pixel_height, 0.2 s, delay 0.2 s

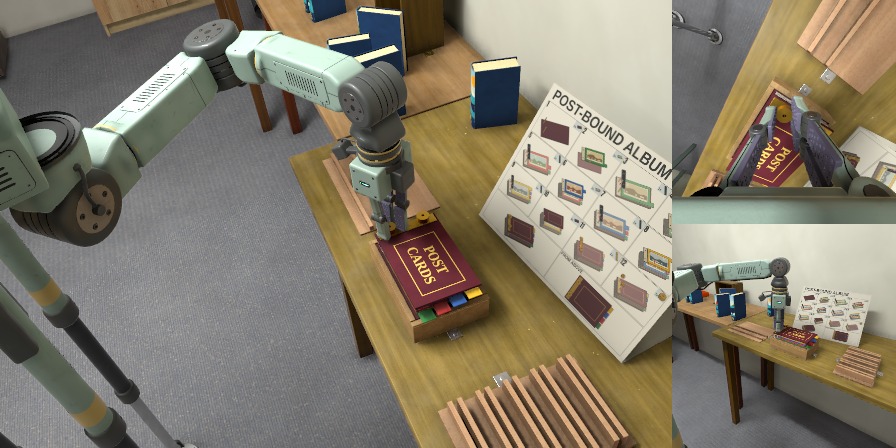R -25 720 694, 0 100 0, 62 0 78, 18. Camera 817, -11 71 70, 99 15 0

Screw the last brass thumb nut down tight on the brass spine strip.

R388223096500500500515
